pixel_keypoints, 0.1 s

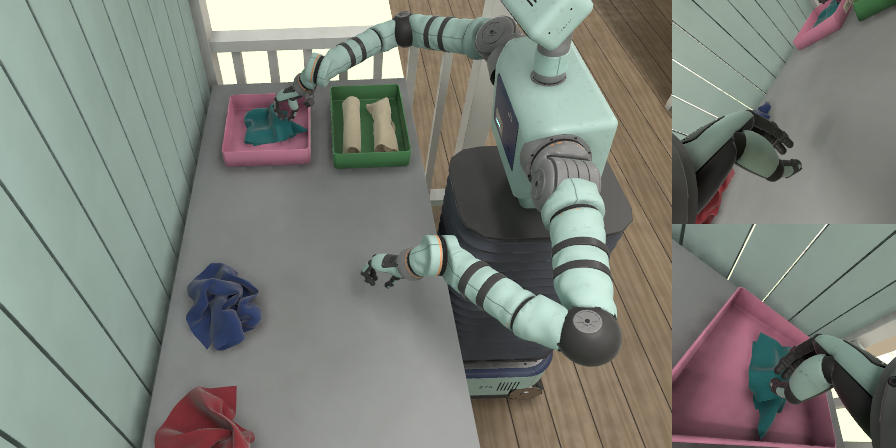R -142 -308 1539, -2 64 77, -94 -27 20, 7, tips 14 31 102, 18 50 103, 3 53 104. L 98 124 1155, -6 62 78, 91 35 -20, 18, tips 13 -24 104, 18 -54 105, 4 -55 105. Base. Camera 1067, -2 -65 -76

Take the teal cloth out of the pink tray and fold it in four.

R448294508457349506445342510t499491502i500506503m500503501 L551536500553590499535578501t500500500i500500500m500500500 B500500500
